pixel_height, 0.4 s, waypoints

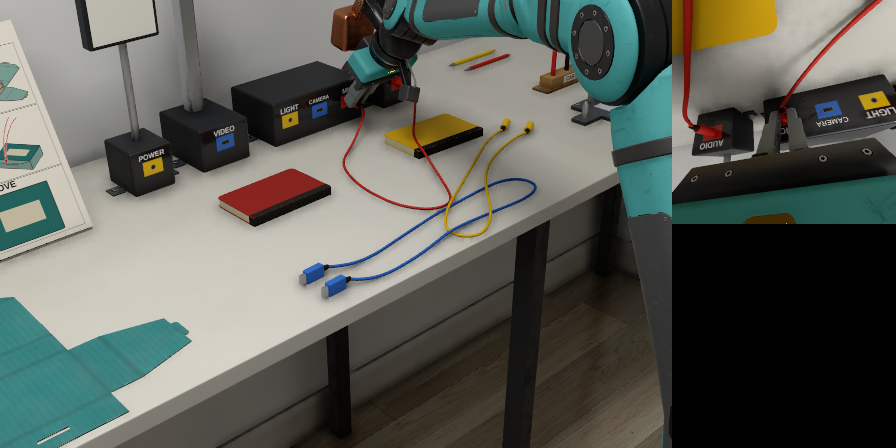R 15 550 1442, -41 77 48, -76 0 -65, 11. Camera 600, -2 48 88, 100 3 0

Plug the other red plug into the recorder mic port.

R356097052499500500516
